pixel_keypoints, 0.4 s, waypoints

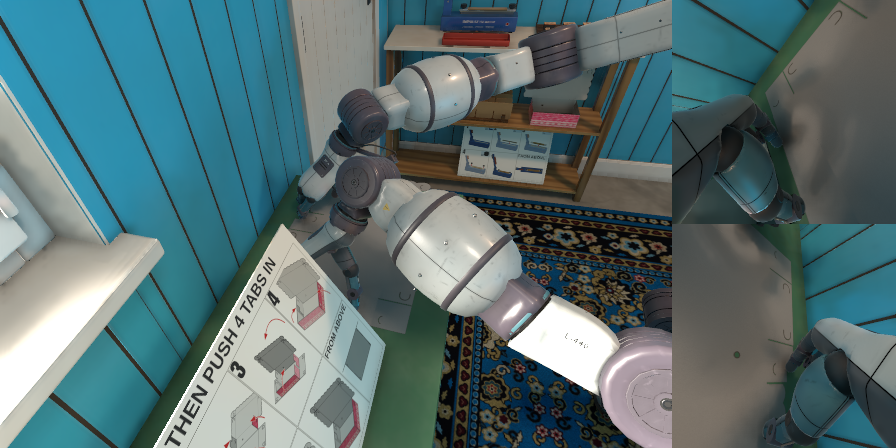R -39 -51 982, -6 38 92, -79 55 -28, 50, tips 21 11 153, 21 108 155, 9 54 93. L -15 145 764, 17 94 28, 95 -9 -29, 50, tips 22 -11 153, 21 -109 154, 9 -54 93. Base. Camera 1391, -8 -73 -68

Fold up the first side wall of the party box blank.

R505421523511447519491468522t500500500i502495500m500499500 L503509529531595528499598526t500501500i502506500m500500500 B500500500
